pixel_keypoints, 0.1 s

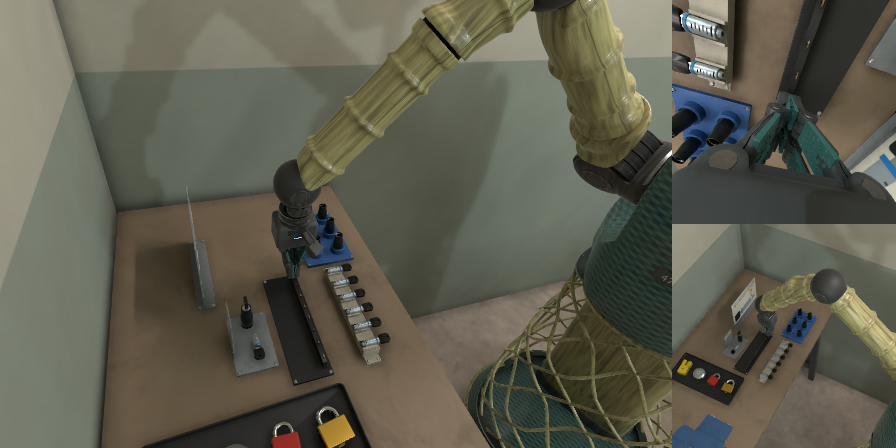R -97 88 896, -13 69 71, -94 15 -31, 0. Base. Camera 676, 9 -78 -61

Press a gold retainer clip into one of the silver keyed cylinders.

R458501499459557499450559499 B500500500
